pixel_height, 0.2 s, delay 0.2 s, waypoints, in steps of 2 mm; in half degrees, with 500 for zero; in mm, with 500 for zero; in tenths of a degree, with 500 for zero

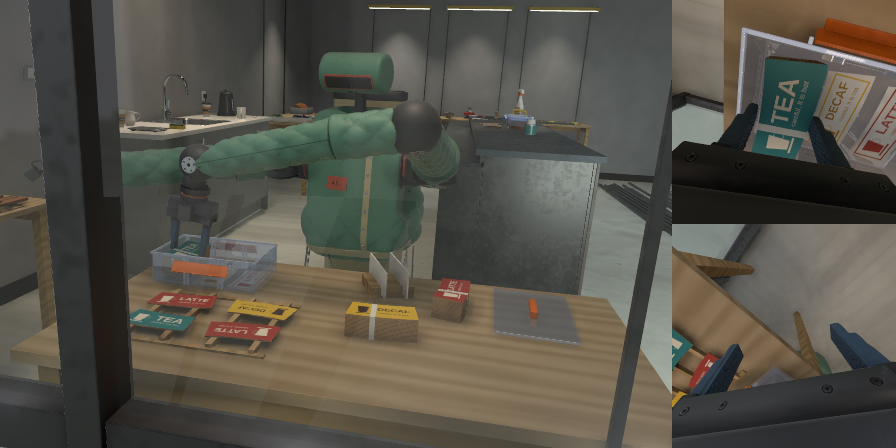R -539 339 1183, 0 100 0, -70 0 71, 110. L -340 404 1303, -14 99 2, 97 14 -22, 64. Base. Camera 1271, 1 25 97, 100 -4 0

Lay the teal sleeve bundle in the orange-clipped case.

R081230466499500499500 L187248431501500500506 B500499500
